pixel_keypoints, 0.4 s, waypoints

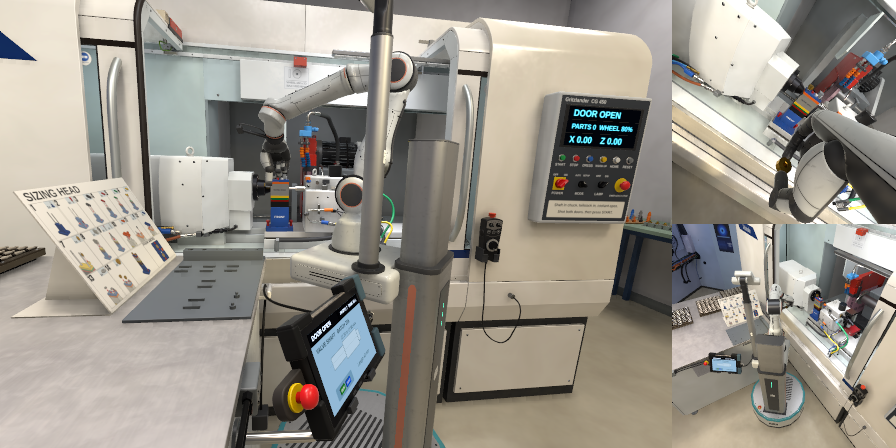R -257 -140 1247, -4 98 21, -16 -21 96, 11, tips 24 42 155, 25 85 157, 9 64 88, -14 61 79, -31 59 72. Base. Camera 1273, 4 -98 -20

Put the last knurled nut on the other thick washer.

R442383609441426614442425604t501506498i501493497m500499501r500500499l501500500 B500500500
